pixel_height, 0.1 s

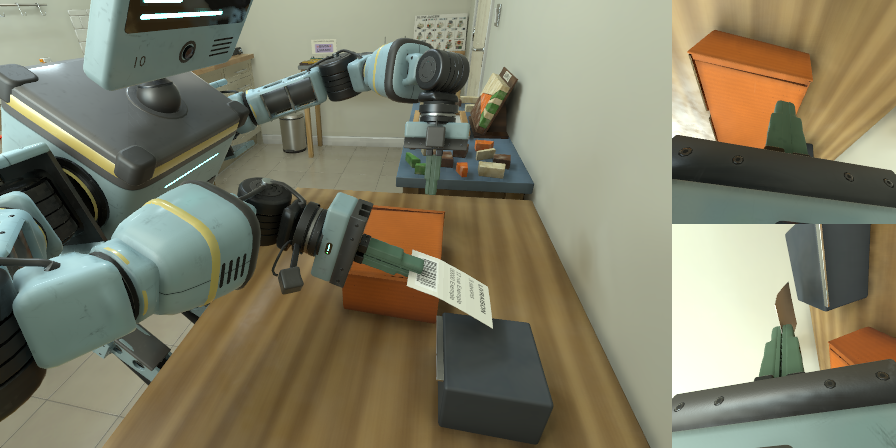R 83 288 371, 92 29 -26, -28 96 8, 0. L 167 306 636, -8 95 -30, 96 0 -28, 0. Base. Camera 438, -3 51 86, 100 5 0

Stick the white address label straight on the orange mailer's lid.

R402243151501501502501 L430188131 B500500500
